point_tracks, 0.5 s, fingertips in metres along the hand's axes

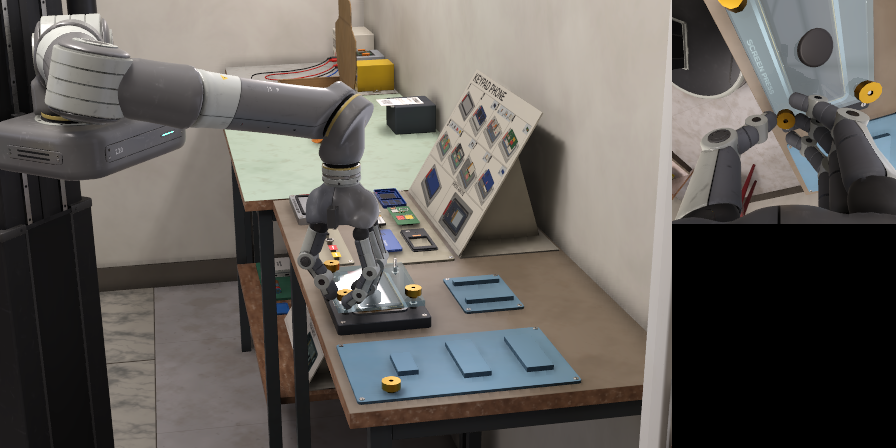R 12 101 1767, 2 95 32, 97 6 -25, 22, tips 0 -21 175, 30 15 176, 0 24 178, -30 14 176. Camera 1523, -2 -95 -32
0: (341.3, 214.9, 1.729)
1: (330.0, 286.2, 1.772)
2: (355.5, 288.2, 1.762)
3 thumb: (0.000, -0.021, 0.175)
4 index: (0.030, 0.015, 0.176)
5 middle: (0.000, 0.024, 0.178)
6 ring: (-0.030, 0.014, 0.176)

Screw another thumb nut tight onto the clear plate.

0: (342.5, 214.8, 1.730)
1: (341.6, 284.1, 1.780)
2: (346.3, 290.1, 1.756)
3 thumb: (0.000, -0.018, 0.175)
4 index: (0.030, 0.018, 0.178)
5 middle: (0.000, 0.019, 0.177)
6 ring: (-0.030, 0.017, 0.178)
